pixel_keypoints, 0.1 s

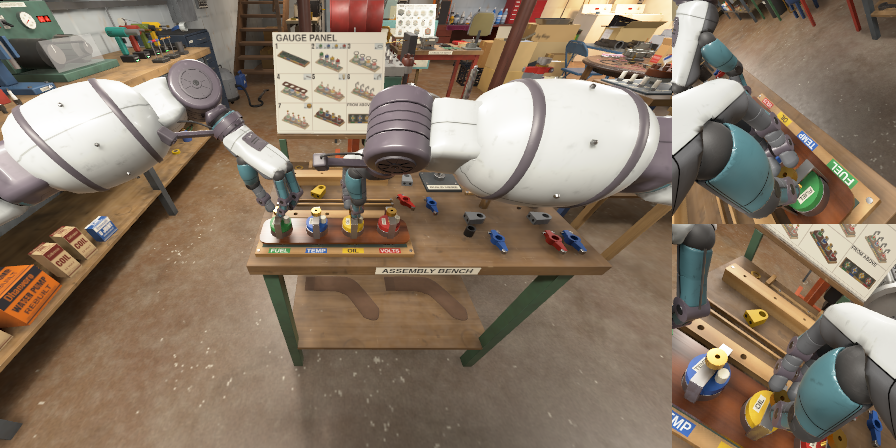R 41 -39 543, -2 70 71, -9 -71 70, 10, tips 20 43 153, 34 73 154, 8 73 154. L -133 -40 545, 6 74 67, -95 -16 27, 11, tips 21 -42 153, 33 -73 154, 9 -73 154. Base. Head 0 43. Camera 449, 0 -73 -68

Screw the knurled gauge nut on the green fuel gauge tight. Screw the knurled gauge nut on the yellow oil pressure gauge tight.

R519401501515476508518468495t502504499i499498499m500498499 L428397507438470504443475500t500495499i500501500m500502500 B500500500
